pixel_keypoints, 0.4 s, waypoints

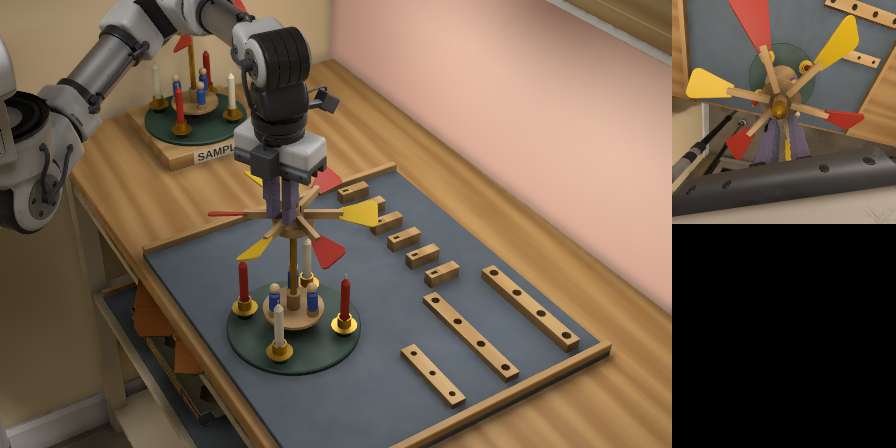R -72 -17 1230, -2 80 60, 86 32 -39, 14. Base. Camera 973, 2 -80 -60

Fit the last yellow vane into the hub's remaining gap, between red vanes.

R389318484373425492416449480 B499500500
